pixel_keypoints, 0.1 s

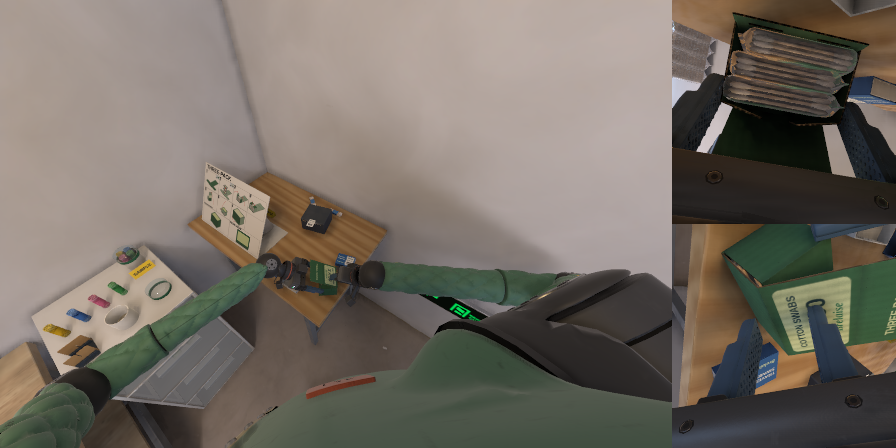R 6 207 850, -51 25 82, -84 -33 -42, 36. L -62 215 874, 84 33 43, -4 -75 66, 86. Base. Camera 1699, 0 -66 -75

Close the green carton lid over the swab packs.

R517575517505582514490576506 L455570502483566497483599506 B500500500
